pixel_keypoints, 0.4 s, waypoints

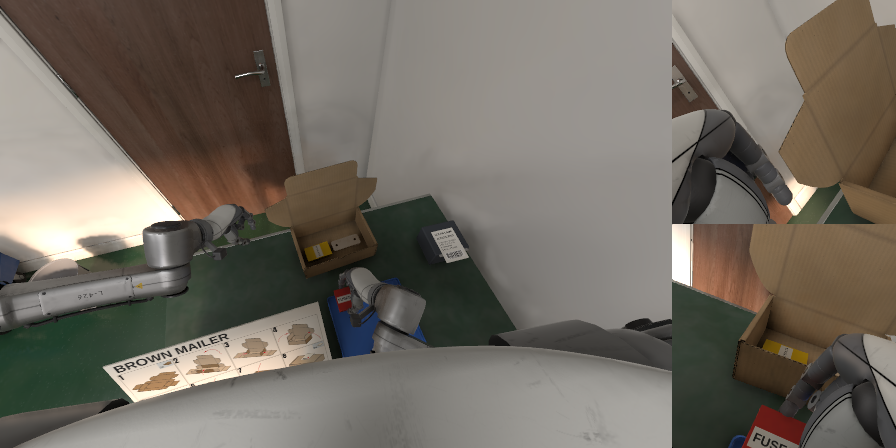R 25 198 727, -30 58 76, -28 -81 52, 38, tips 12 10 134, 17 81 135, 7 48 67, -11 47 60. L -238 25 724, 22 41 88, -22 90 -37, 14, tips 15 -29 135, 17 -72 136, 7 -47 80, -11 -44 71. Base. Head -9 57. Camera 832, 0 -54 -84

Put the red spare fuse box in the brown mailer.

R498498612488542605484524591t501520498i502482497m500500500r500500500 L387483502t500500500i501500500m500500501r500500499 B500500500 E499500
